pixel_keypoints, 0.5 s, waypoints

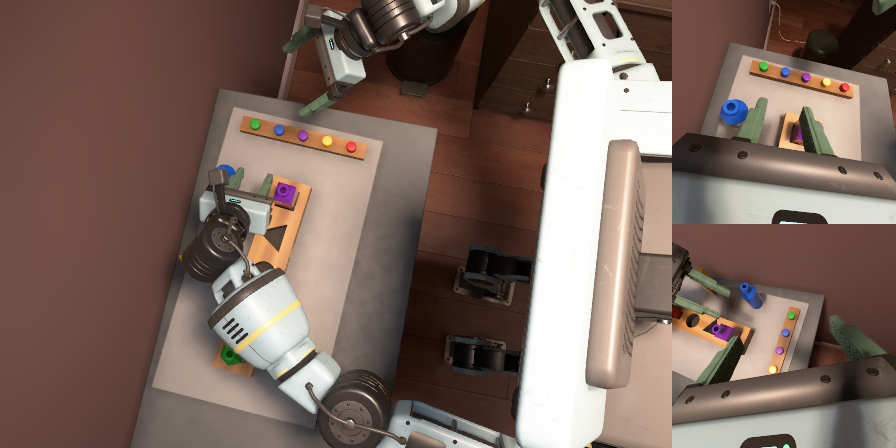R -63 -248 927, -68 29 67, -25 -95 17, 110. L -147 -81 970, 18 -59 78, 97 22 -5, 42. Base. Camera 1076, -1 -17 -98

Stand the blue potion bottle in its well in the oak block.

R511229500 L386472517402411518369422513 B500500500
